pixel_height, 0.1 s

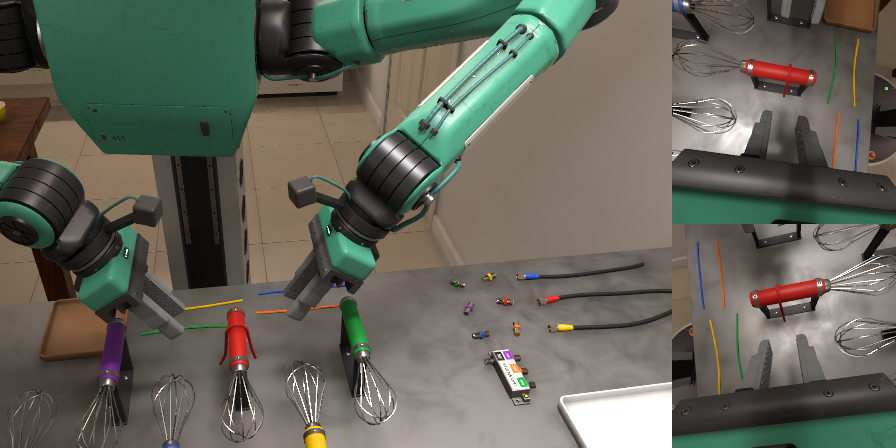R -182 527 544, 54 84 9, 16 0 -99, 29. L -32 516 569, -54 84 -10, -17 1 99, 28. Camera 643, 2 57 82, 100 -3 0

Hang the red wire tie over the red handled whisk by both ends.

R155298147500500500500 L307278159500500500500
